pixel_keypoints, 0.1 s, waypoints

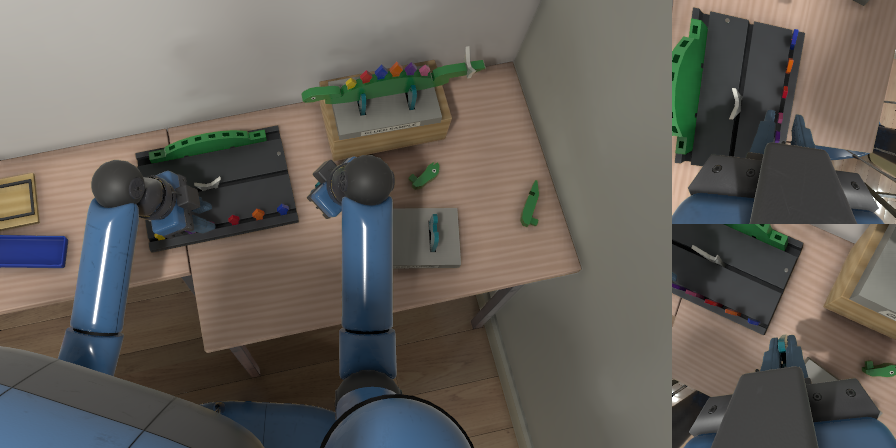R -22 -56 1317, -30 3 95, 68 -69 24, 11. L -230 -12 1323, 41 20 89, 21 93 -31, 26. Base. Camera 1336, 1 -32 -95

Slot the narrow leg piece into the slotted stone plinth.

R518457496494464499504454496 L325465500369507500365470500 B500500500
